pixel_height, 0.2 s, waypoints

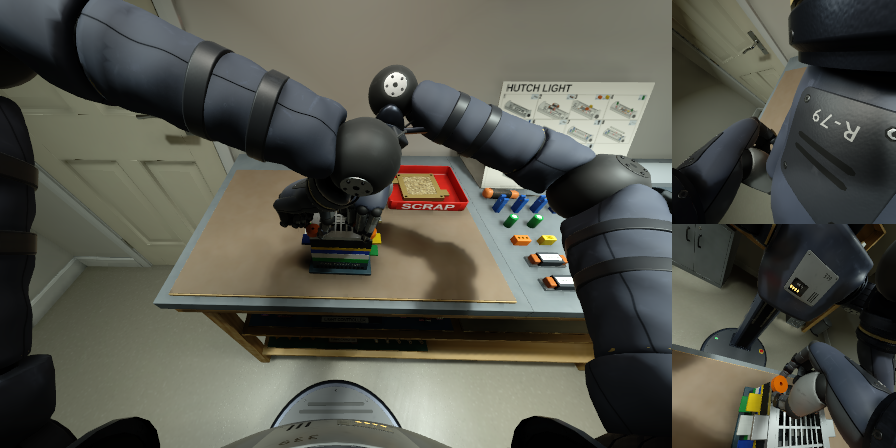R 61 315 269, -1 100 -1, -36 -1 -93, 11, tips 15 28 124, 15 65 126, 6 44 72, -10 40 63, -21 39 57. L -42 315 274, 0 100 0, 75 0 -66, 10, tips 16 -29 124, 15 -65 125, 6 -44 72, -10 -40 65, -21 -39 58. Base. Head 0 48. Camera 466, 0 74 67, 100 0 0

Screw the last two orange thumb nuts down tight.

R369229152500599499489t501507498i501494498m500500495r500500498l500501497 L312227151500598500490t500491498i502510497m500500497r500500497l500500496 B500500500 E500500
